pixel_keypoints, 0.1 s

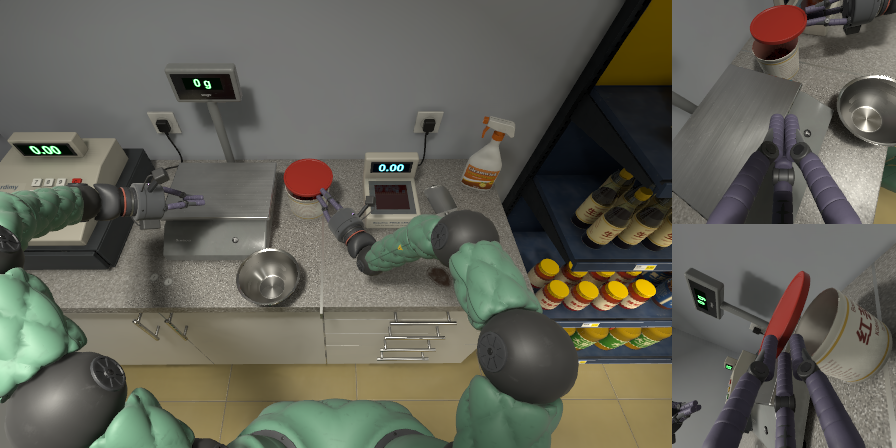R -34 -81 993, -52 -71 48, 73 -8 68, 15. L -341 -57 868, 71 -6 70, 64 47 -61, 2. Camera 1782, 0 -59 -81

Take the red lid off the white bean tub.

R513509485487464492493464482 L311465500364466503362463497
